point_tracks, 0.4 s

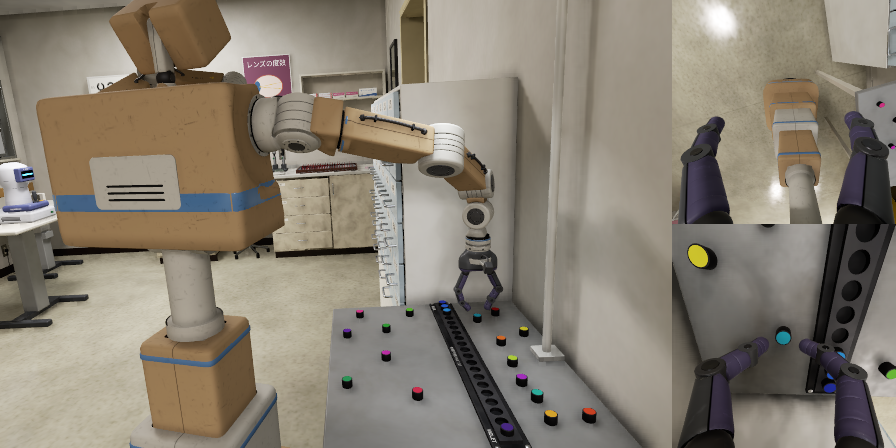R 356 204 1148, 6 97 23, -100 5 4, 32, tips 0 -24 146, 0 24 146. L -266 -100 1371, 6 97 22, 96 1 -29, 126, tips 0 75 146, 0 -74 147. Base. Camera 523, -6 -97 -22
0: (476.8, 258.4, 1.120)
1: (486.9, 303.4, 1.147)
2: (466.0, 304.3, 1.149)
3: (0.000, -0.024, 0.146)
4: (0.000, 0.024, 0.146)
10: (242.5, 149.4, 1.345)
11: (268.8, 189.4, 1.350)
12: (225.1, 189.9, 1.393)
13: (0.000, 0.075, 0.146)
14: (0.000, -0.074, 0.147)
base: (0.000, 0.000, 0.000)

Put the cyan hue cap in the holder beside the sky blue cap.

0: (476.3, 258.3, 1.121)
1: (486.4, 303.2, 1.148)
2: (465.4, 304.2, 1.150)
3: (0.000, -0.025, 0.146)
4: (0.000, 0.025, 0.146)
10: (242.5, 149.4, 1.345)
11: (268.7, 189.4, 1.350)
12: (225.0, 189.9, 1.393)
